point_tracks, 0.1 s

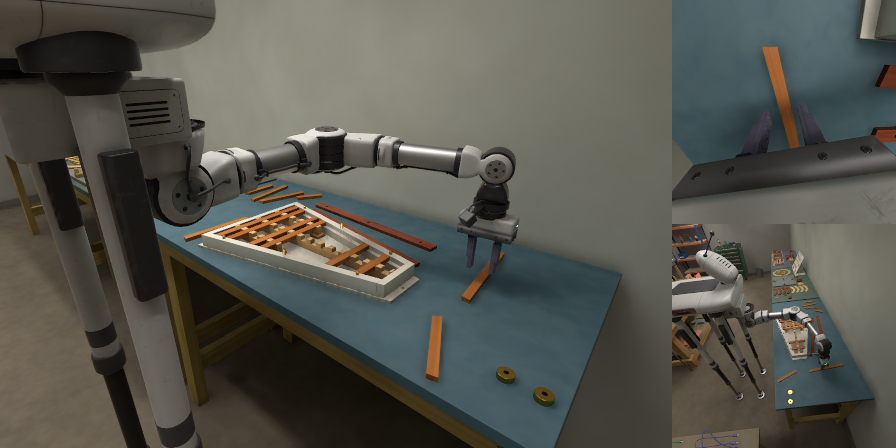R 321 90 846, 1 92 39, -80 -23 55, 37. Base. Camera 468, -1 -92 -39
0: (488.3, 213.2, 0.799)
1: (493.5, 267.5, 0.831)
2: (467.3, 260.0, 0.862)
base: (0.000, 0.000, 0.000)

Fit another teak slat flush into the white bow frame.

0: (486.6, 221.8, 0.808)
1: (491.8, 275.3, 0.839)
2: (465.9, 267.6, 0.871)
